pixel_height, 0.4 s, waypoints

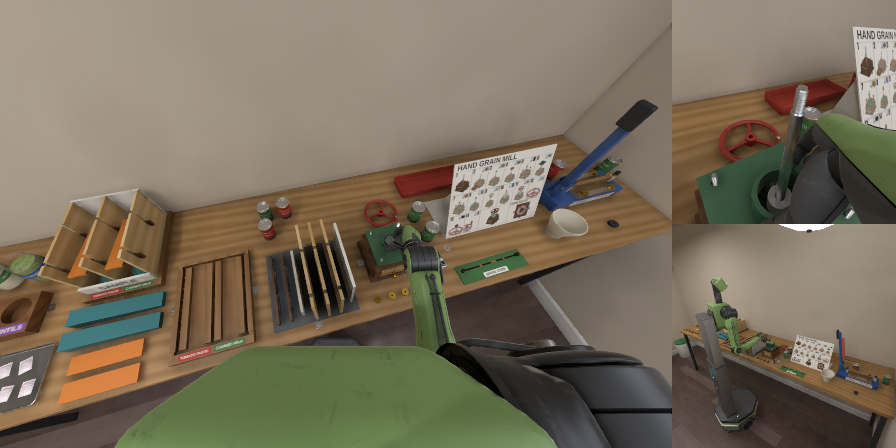R 188 673 354, -34 90 25, 59 0 81, 36, tips 15 11 124, 15 80 126, 6 46 62, -10 43 56. Base. Head 0 58. Camera 803, 0 85 53, 100 0 0

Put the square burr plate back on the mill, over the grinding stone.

R393235166499501500509t500492500i500509500m500499505r500498504 B500500500
